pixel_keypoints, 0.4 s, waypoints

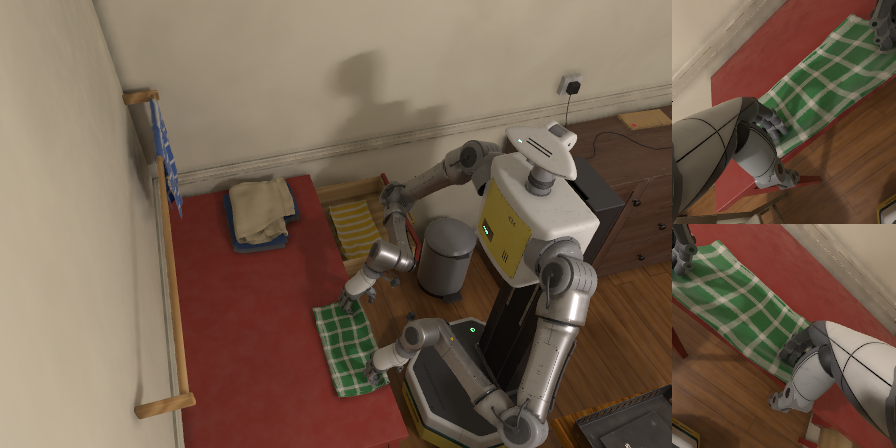R 82 273 1790, 14 63 76, -92 37 -14, 59, tips 12 14 134, 25 89 135, 6 89 135, -11 89 131. L 152 446 1631, 14 65 75, 97 -23 1, 60, tips 12 -13 134, 25 -89 135, 6 -88 135, -11 -89 131. Base. Camera 2328, 0 -68 -74

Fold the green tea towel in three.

R526589502540611502519625503t500500500i500500500m500500500r500500500 L552687503566710503544718503t500500500i500500500m500500500r500500500
